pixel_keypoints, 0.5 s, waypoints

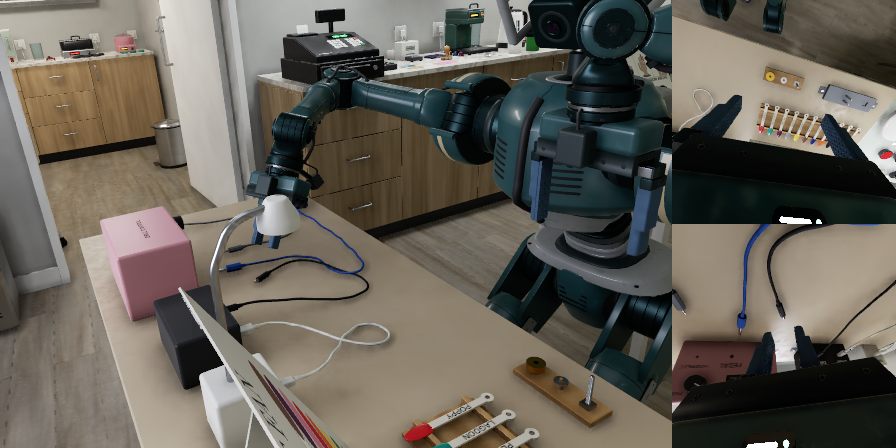R -129 30 994, -23 97 -3, 82 18 -54, 29. L 277 1 601, 6 92 39, 54 30 -79, 110. Base. Camera 484, -6 -92 -39

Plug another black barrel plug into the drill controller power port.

R443476516419566514439573516 L760340500 B500500500
